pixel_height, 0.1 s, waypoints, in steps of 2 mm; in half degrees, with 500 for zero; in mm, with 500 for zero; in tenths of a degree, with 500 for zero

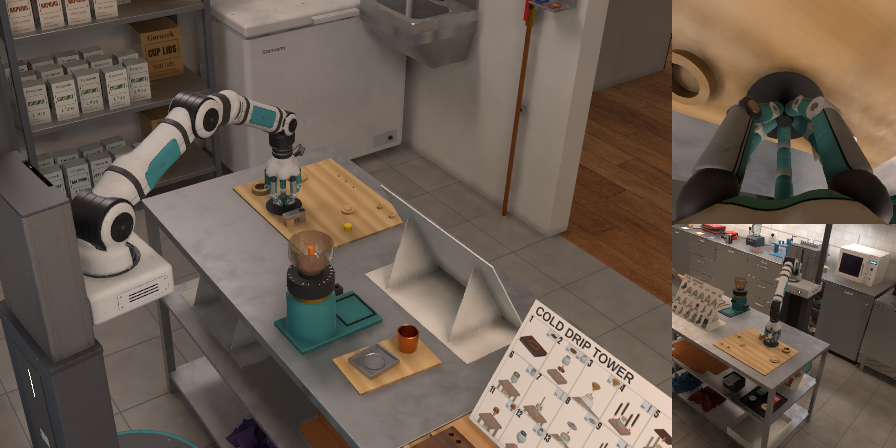R -142 1328 2197, 0 100 0, 8 0 -100, 17, tips 0 -15 146, 15 -5 146, 10 14 146, -10 14 147, -15 -5 147. Base. Camera 2146, 1 54 84, 100 -1 0

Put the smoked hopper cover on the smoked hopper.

R283193418500500500486t500512494i485504491m490487491r510485490l517505490 B500499500
